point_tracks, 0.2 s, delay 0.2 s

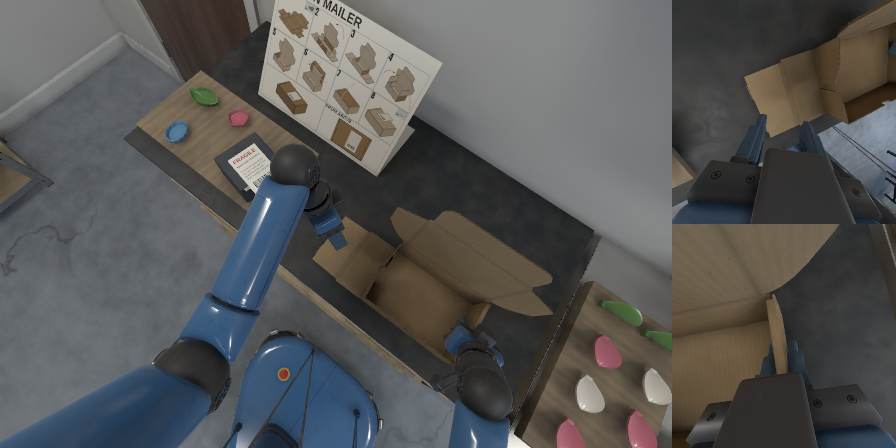R 291 227 680, 28 -14 95, 80 58 -15, 13. L -3 20 654, 27 47 84, 40 74 -54, 48. Base. Camera 726, 5 -32 -95
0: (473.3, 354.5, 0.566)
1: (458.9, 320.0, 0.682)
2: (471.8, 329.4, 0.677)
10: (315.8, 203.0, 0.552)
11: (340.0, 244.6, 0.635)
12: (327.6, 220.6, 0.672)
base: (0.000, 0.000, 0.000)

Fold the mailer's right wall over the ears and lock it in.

0: (487.7, 366.1, 0.562)
1: (471.9, 329.7, 0.678)
2: (481.0, 336.5, 0.675)
10: (297.7, 201.9, 0.588)
11: (335.2, 235.0, 0.664)
12: (314.9, 221.9, 0.704)
